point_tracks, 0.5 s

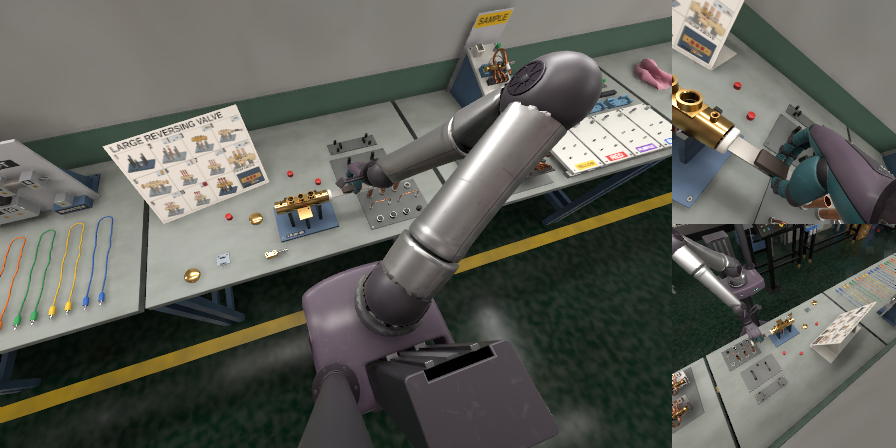R 63 -130 862, -4 45 89, -30 -86 42, 19, tips 15 29 124, 24 62 125, 7 62 125, -10 43 56, -22 42 51. Base. Camera 823, 0 -46 -89
0: (357.0, 162.7, 0.755)
1: (354.8, 190.1, 0.853)
2: (351.1, 181.4, 0.870)
3: (0.015, 0.029, 0.124)
4: (0.024, 0.062, 0.125)
5: (0.007, 0.062, 0.125)
6: (-0.010, 0.043, 0.056)
7: (-0.022, 0.042, 0.051)
base: (0.000, 0.000, 0.000)

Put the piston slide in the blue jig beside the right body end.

0: (351.0, 164.2, 0.752)
1: (348.8, 189.7, 0.854)
2: (346.6, 184.3, 0.864)
3: (0.017, 0.049, 0.118)
4: (0.022, 0.051, 0.121)
5: (0.006, 0.051, 0.120)
7: (-0.021, 0.041, 0.052)
